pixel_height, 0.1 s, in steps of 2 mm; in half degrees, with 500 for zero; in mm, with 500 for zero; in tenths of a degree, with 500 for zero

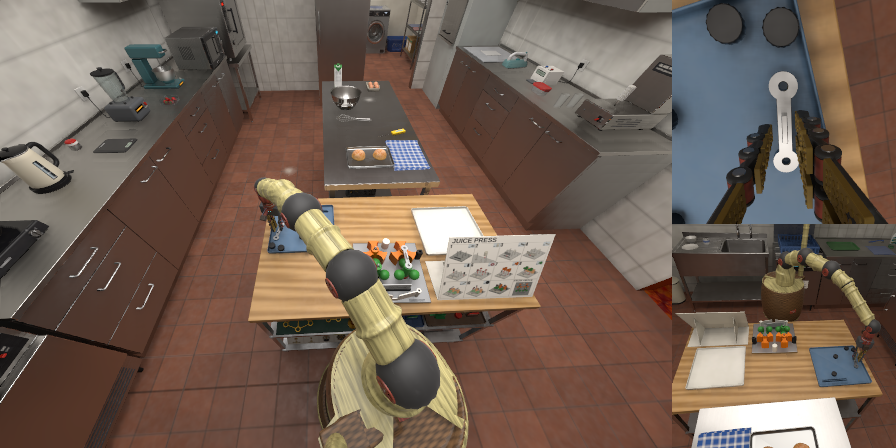R -300 924 718, 0 100 1, -98 0 18, 23. Base. Camera 1792, 0 78 62, 100 0 0

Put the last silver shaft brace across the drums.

R277228426500501501500 B500500500
